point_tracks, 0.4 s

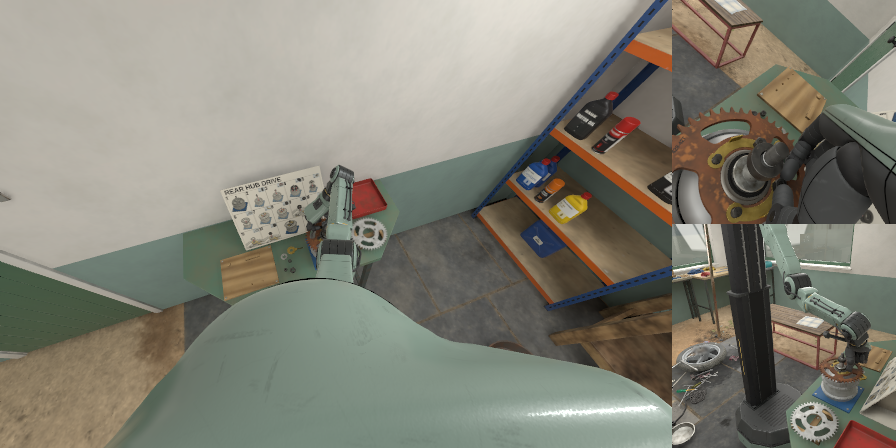R -65 12 1001, 7 50 86, -91 39 -15, 0, tips 22 41 129, 24 68 131, 8 52 78, -14 50 71. Base. Head -14 58. Camera 993, 0 -53 -84
0: (315.7, 210.6, 0.897)
1: (321.9, 225.0, 1.002)
2: (317.6, 226.9, 0.999)
3: (0.022, 0.041, 0.129)
4: (0.024, 0.068, 0.131)
5: (0.008, 0.052, 0.078)
6: (-0.014, 0.050, 0.071)
base: (0.000, 0.000, 0.000)
head: (-0.243, 1.006)

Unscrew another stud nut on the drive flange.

0: (316.4, 212.0, 0.894)
1: (320.7, 224.7, 1.003)
2: (318.2, 228.4, 0.996)
3: (0.024, 0.058, 0.120)
4: (0.028, 0.053, 0.122)
5: (0.008, 0.053, 0.076)
6: (-0.014, 0.051, 0.068)
